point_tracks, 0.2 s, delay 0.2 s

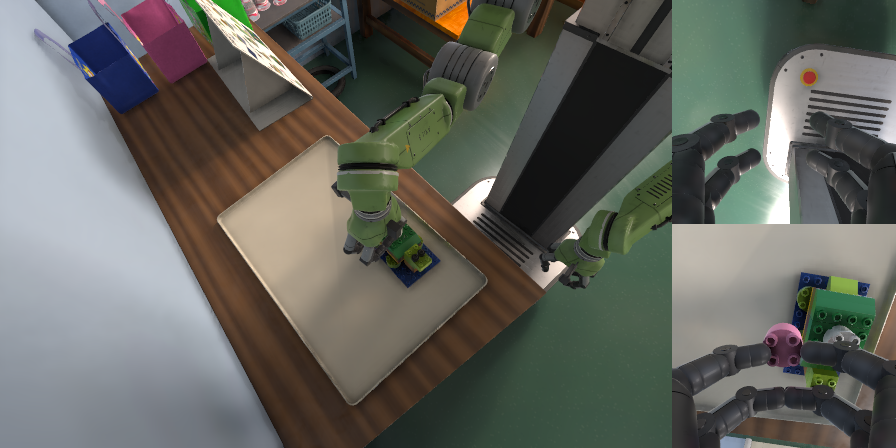R 80 38 675, 15 44 88, 67 -70 23, 20, tips 18 -17 131, 18 20 131, -18 6 127, -18 -6 127. L 590 122 907, 17 42 89, -71 -58 41, 40, tips 18 28 146, 18 -28 146, -18 -28 146, -18 28 146. Base. Camera 1516, -17 -43 -89
0: (372.5, 213.9, 0.569)
1: (369.3, 249.8, 0.671)
2: (382.6, 235.0, 0.680)
3: (0.018, -0.017, 0.131)
4: (0.018, 0.020, 0.131)
5: (-0.018, 0.006, 0.127)
6: (-0.018, -0.006, 0.127)
10: (580.7, 253.7, 0.800)
11: (548.5, 262.3, 0.919)
12: (570.5, 276.7, 0.895)
13: (0.018, 0.028, 0.146)
14: (0.018, -0.028, 0.146)
15: (-0.018, -0.028, 0.146)
16: (-0.018, 0.028, 0.146)
base: (0.000, 0.000, 0.000)

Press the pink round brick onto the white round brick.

0: (398.7, 197.0, 0.581)
1: (394.2, 230.8, 0.686)
2: (403.9, 223.1, 0.690)
3: (0.018, -0.009, 0.127)
4: (0.018, 0.007, 0.125)
5: (-0.018, 0.002, 0.125)
6: (-0.018, -0.002, 0.125)
10: (580.8, 253.5, 0.800)
11: (548.5, 262.1, 0.919)
12: (570.7, 276.7, 0.894)
